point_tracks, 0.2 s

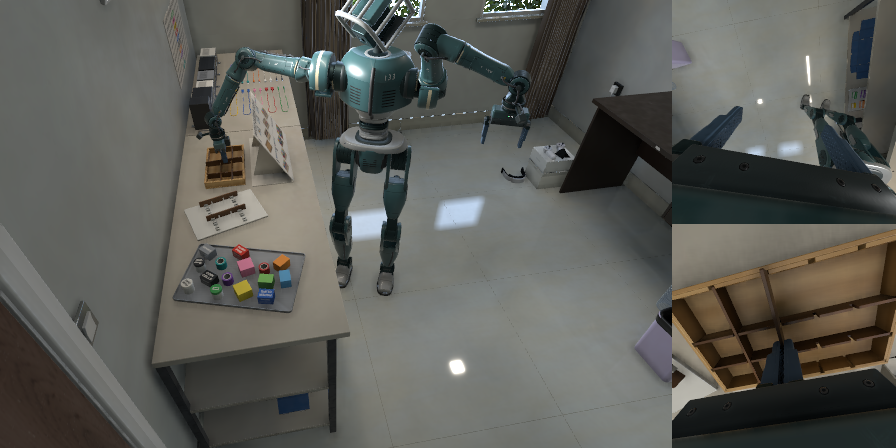R -521 -303 1978, 7 72 69, -18 -67 72, 3. L 563 -280 1431, 0 73 68, -98 -14 16, 110. Base. Camera 1984, 0 -73 -68
0: (217.5, 136.6, 1.895)
1: (224.2, 160.0, 1.970)
2: (224.3, 157.2, 1.986)
10: (510.4, 108.3, 1.349)
11: (480.7, 138.5, 1.441)
12: (520.4, 142.9, 1.421)
base: (0.000, 0.000, 0.000)

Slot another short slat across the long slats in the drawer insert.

0: (218.1, 136.8, 1.897)
1: (224.1, 160.2, 1.972)
2: (224.2, 157.8, 1.986)
10: (510.3, 108.3, 1.349)
11: (480.7, 138.5, 1.441)
12: (520.4, 142.9, 1.421)
